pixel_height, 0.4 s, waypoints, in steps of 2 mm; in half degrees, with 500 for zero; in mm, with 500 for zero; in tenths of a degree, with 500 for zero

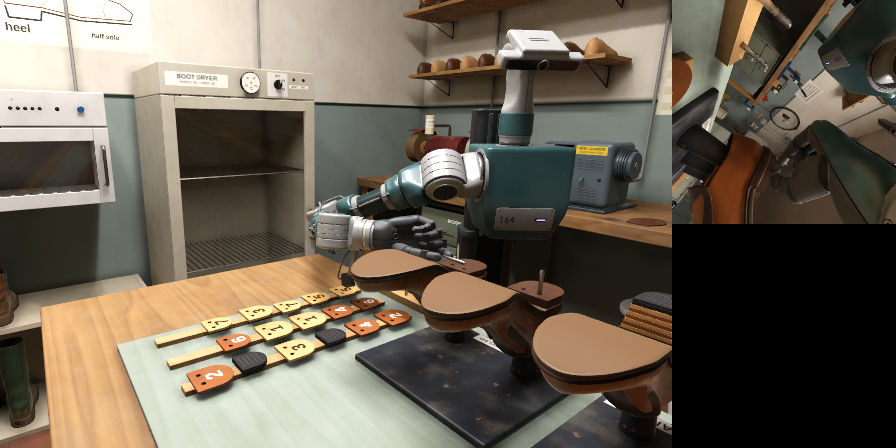R 189 231 737, 53 -1 -85, 85 0 53, 5, tips 15 32 125, 15 61 126, 6 43 74, -9 40 66, -21 39 59. Base. Camera 1208, 0 23 97, 100 -1 0

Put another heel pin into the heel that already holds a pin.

R442255489500500500499t500500500i499500500m500500500r500500500l500500500 B500500500
